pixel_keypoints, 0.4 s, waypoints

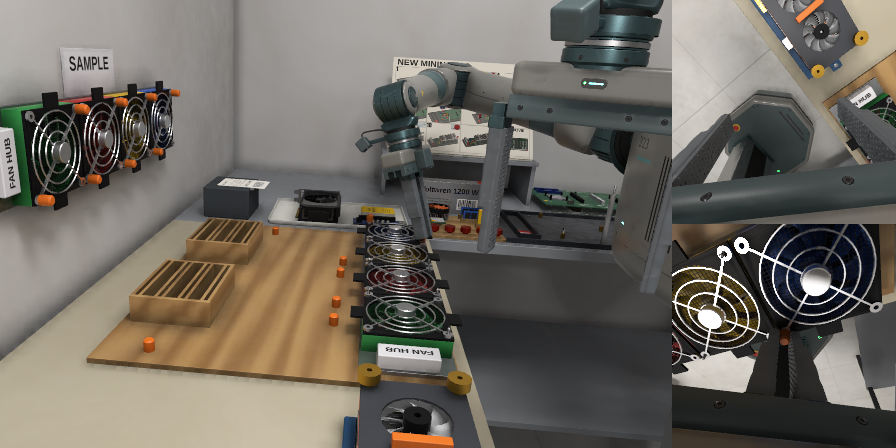R 172 15 1042, 23 97 11, 55 -22 81, 13. L 206 29 478, -6 95 30, -83 -22 51, 128. Base. Camera 385, 6 -95 -30

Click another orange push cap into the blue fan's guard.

R574432503584522508588518498 L751347500 B500500500
